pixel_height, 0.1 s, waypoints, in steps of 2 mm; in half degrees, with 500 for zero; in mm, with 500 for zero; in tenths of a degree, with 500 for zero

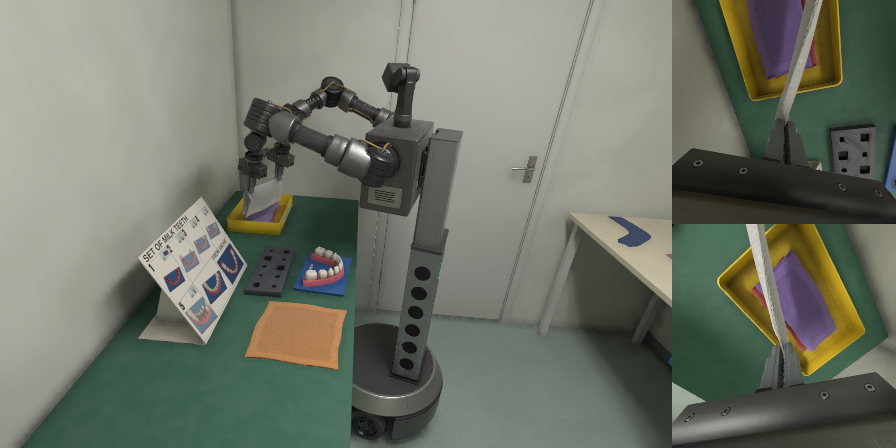R -224 576 1672, -15 99 8, -86 -17 48, 4. L -315 576 1509, -15 99 9, 86 17 -48, 4. Base. Camera 1588, 2 43 90, 100 -6 0

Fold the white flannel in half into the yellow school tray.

R272174506503487506498 L249186506502486504498 B500500501
